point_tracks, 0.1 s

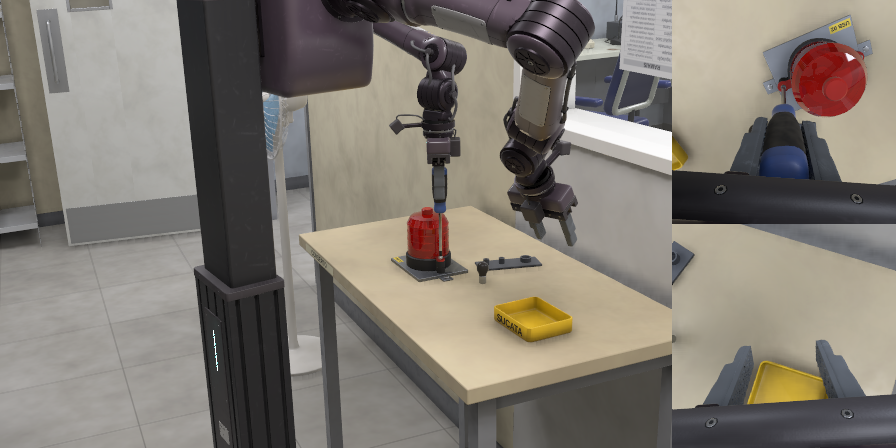R 409 20 1596, 41 69 59, 70 18 -69, 55. L 220 -70 1818, 6 95 31, 12 -31 94, 29. Base. Camera 1476, -5 -95 -31
0: (537.2, 187.5, 1.525)
1: (537.1, 230.0, 1.622)
2: (572.5, 237.8, 1.570)
10: (437.4, 134.5, 1.781)
11: (438.6, 187.0, 1.841)
12: (438.5, 193.3, 1.795)
base: (0.000, 0.000, 0.000)

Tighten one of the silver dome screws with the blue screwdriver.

0: (537.5, 187.6, 1.525)
1: (537.4, 230.0, 1.623)
2: (572.8, 237.8, 1.570)
10: (437.6, 135.7, 1.783)
11: (439.7, 189.9, 1.828)
12: (437.7, 192.5, 1.810)
